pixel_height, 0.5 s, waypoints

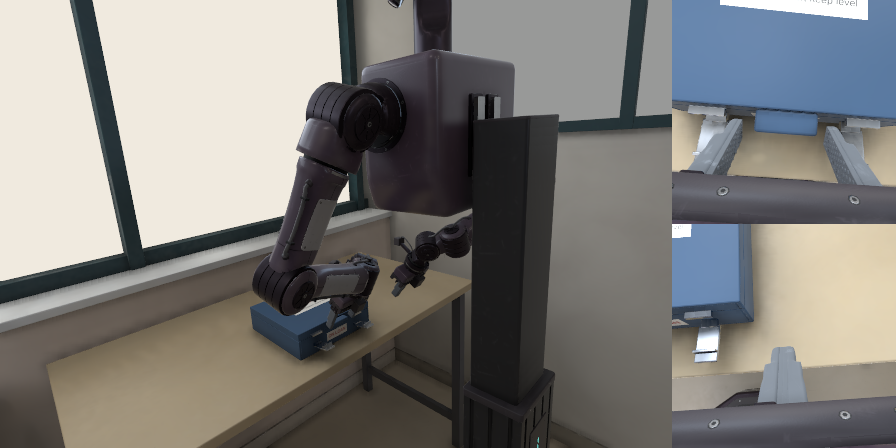R 155 491 1088, -38 82 43, 75 0 67, 0. L -22 522 1000, -33 87 38, 75 -1 67, 76. Base. Camera 612, -2 23 97, 100 7 0

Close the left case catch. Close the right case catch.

R383309096 L339332094506500505441 B500501500
